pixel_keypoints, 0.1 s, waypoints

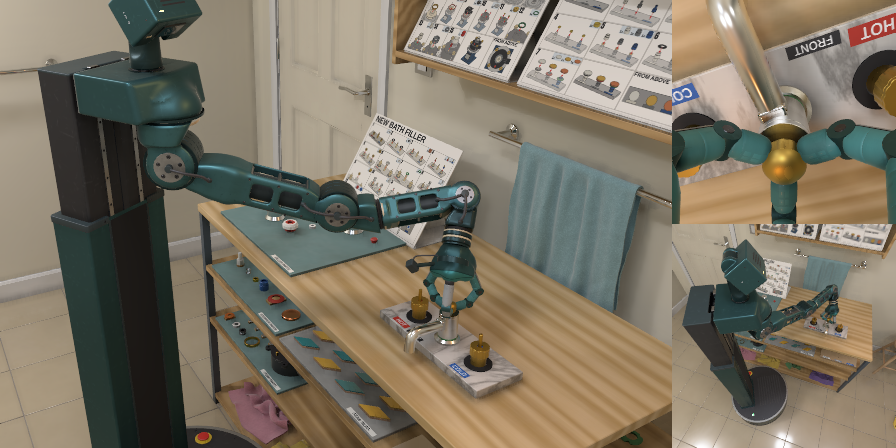R 242 186 1507, -1 90 43, 30 -40 86, 21, tips 0 -19 135, 17 10 135, -16 9 135. Base. Camera 899, 1 -91 -42

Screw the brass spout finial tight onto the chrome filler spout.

R616553500610632504613623496t500502498i497498498m503498498 B500500500
